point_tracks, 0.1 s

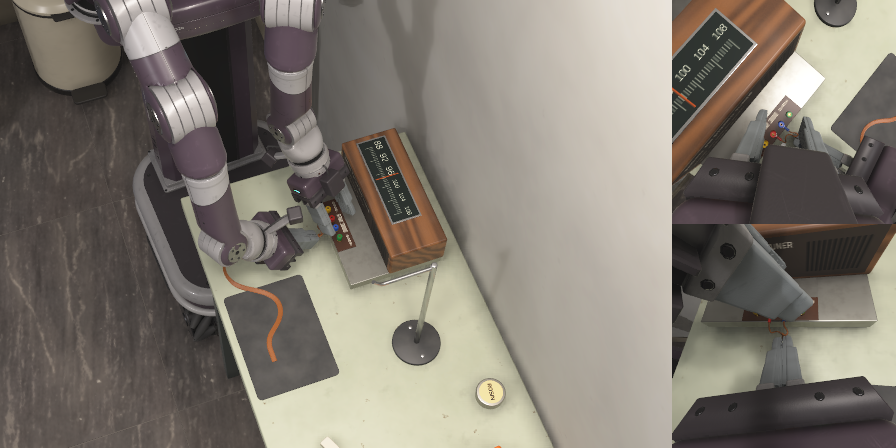R -49 28 1990, 60 0 80, 52 76 -39, 1. L 1 -11 1955, 33 70 63, -64 66 -39, 45. Camera 1782, 3 -48 -88
0: (263.6, 239.8, 1.894)
1: (304.4, 234.2, 1.994)
2: (310.4, 243.2, 1.986)
10: (312.2, 166.2, 1.879)
11: (323.8, 228.8, 1.942)
12: (347.6, 204.4, 1.968)

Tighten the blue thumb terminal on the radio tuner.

0: (263.7, 239.7, 1.894)
1: (304.6, 234.3, 1.994)
2: (310.3, 242.9, 1.986)
10: (311.2, 169.6, 1.880)
11: (330.6, 225.1, 1.951)
12: (342.1, 211.2, 1.965)
